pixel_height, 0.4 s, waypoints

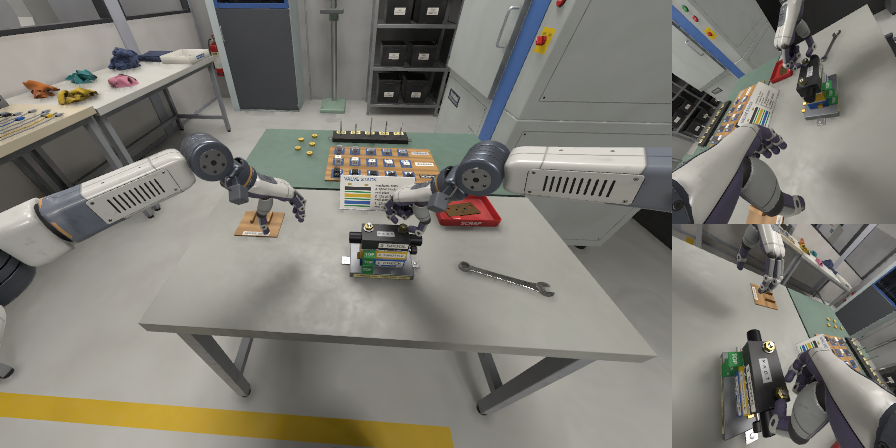R 158 410 428, 0 100 0, -71 0 70, 15, tips 17 26 106, 17 68 108, 6 43 74, -10 40 66, -22 39 60. L -125 404 439, 0 100 0, -85 1 -53, 71, tips 15 -4 125, 21 -89 126, 4 -89 126, -12 -90 122, -28 -92 108. Base. Head -2 43. Camera 533, 0 68 73, 100 0 0

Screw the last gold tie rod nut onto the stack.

R401227123500426500499t500500500i500500500m500500500r500500500l500500500 L283222129500500500501t500500500i500500500m500500500r500500500l500500500 B500500500
